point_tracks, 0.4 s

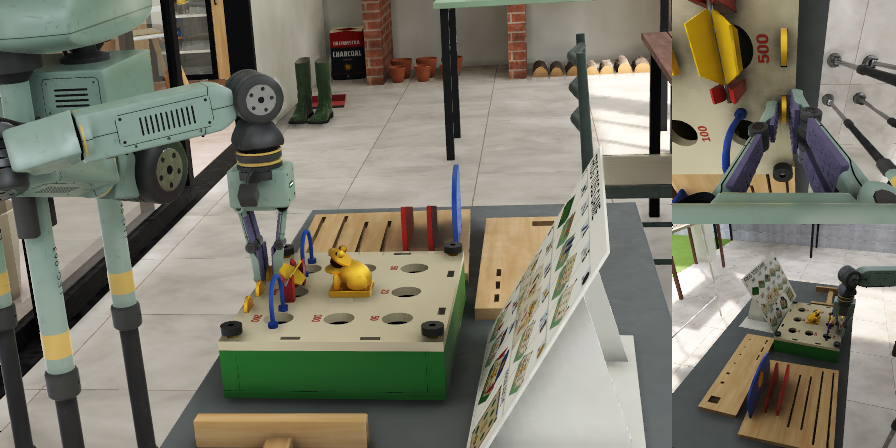R -95 60 1597, 7 95 29, -98 1 20, 12. Base. Camera 611, -7 -95 -29
0: (260.7, 184.1, 1.562)
1: (279.0, 265.2, 1.594)
2: (257.6, 265.4, 1.600)
base: (0.000, 0.000, 0.000)

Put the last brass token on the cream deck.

0: (260.2, 180.7, 1.561)
1: (280.4, 262.0, 1.592)
2: (255.2, 262.2, 1.599)
